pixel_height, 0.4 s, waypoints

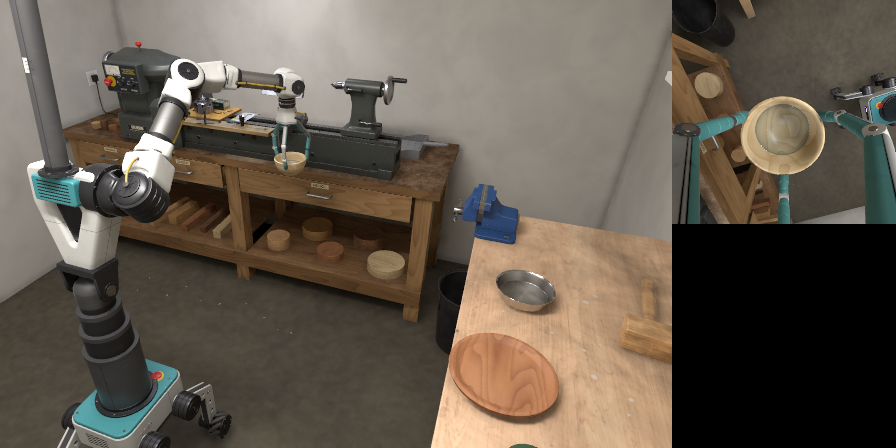R -167 672 1589, 0 100 0, -93 0 -36, 110, tips 0 -63 199, 54 30 199, -52 30 199. Base. Camera 903, 0 51 86, 100 -1 0

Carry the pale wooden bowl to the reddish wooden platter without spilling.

R289159233500500500485t500510500i488491499m512491499 B441385424
